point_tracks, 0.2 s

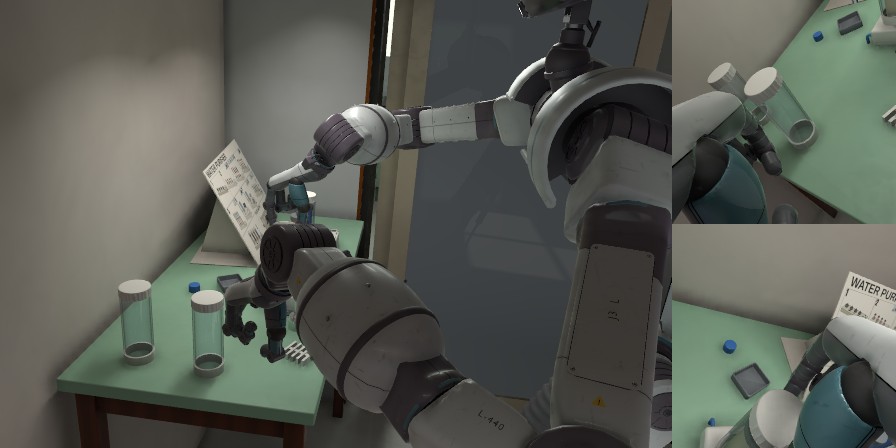R -117 3 1312, -7 94 34, -81 -25 53, 35, tips 21 20 153, 21 96 155, 9 56 79. L -136 211 939, -6 94 34, 74 27 -62, 18, tips 24 -31 133, 25 -86 136, 9 -54 93. Base. Camera 663, 6 -94 -34
0: (287.2, 174.5, 1.272)
1: (294.0, 227.5, 1.298)
2: (275.9, 221.4, 1.327)
3: (0.021, 0.020, 0.153)
4: (0.021, 0.096, 0.155)
5: (0.009, 0.056, 0.079)
10: (254.0, 284.9, 0.898)
11: (260.9, 354.5, 0.928)
12: (246.0, 345.1, 0.951)
13: (0.024, -0.031, 0.133)
14: (0.025, -0.086, 0.136)
15: (0.009, -0.054, 0.093)
base: (0.000, 0.000, 0.000)

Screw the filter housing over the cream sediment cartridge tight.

0: (286.5, 174.5, 1.272)
1: (295.2, 226.6, 1.304)
2: (273.4, 222.5, 1.320)
3: (0.022, 0.020, 0.153)
4: (0.021, 0.095, 0.155)
10: (254.0, 284.8, 0.898)
11: (261.0, 354.4, 0.928)
12: (246.1, 345.0, 0.951)
14: (0.025, -0.085, 0.135)
